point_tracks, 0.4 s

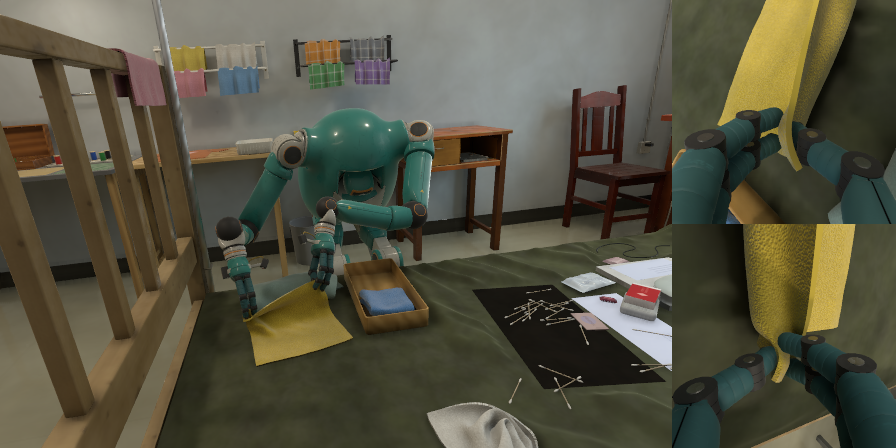R -231 233 1005, 29 93 -22, 32 -31 -90, 0, tips 0 -12 146, 12 3 147, -12 6 147. L -52 171 1070, -11 93 -34, -55 23 80, 0, tips 0 8 147, 12 -8 148, -12 -8 148. Base. Camera 597, -6 -94 -32
0: (237.8, 267.4, 1.032)
1: (247.8, 311.0, 1.014)
2: (248.6, 310.2, 0.996)
3: (0.000, -0.012, 0.146)
4: (0.012, 0.003, 0.147)
5: (-0.012, 0.006, 0.147)
10: (322.0, 243.1, 1.111)
11: (314.9, 283.8, 1.078)
12: (318.6, 283.1, 1.062)
13: (0.000, 0.008, 0.147)
14: (0.012, -0.008, 0.148)
15: (-0.012, -0.008, 0.148)
base: (0.000, 0.000, 0.000)

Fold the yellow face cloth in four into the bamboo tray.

0: (242.2, 266.7, 1.018)
1: (250.2, 311.4, 1.003)
2: (250.6, 311.0, 0.984)
3: (0.000, 0.001, 0.141)
4: (0.012, -0.006, 0.143)
5: (-0.012, -0.003, 0.143)
10: (328.7, 242.4, 1.084)
11: (318.9, 283.8, 1.059)
12: (322.2, 283.7, 1.042)
13: (0.000, -0.004, 0.141)
14: (0.012, 0.001, 0.144)
15: (-0.012, 0.001, 0.144)
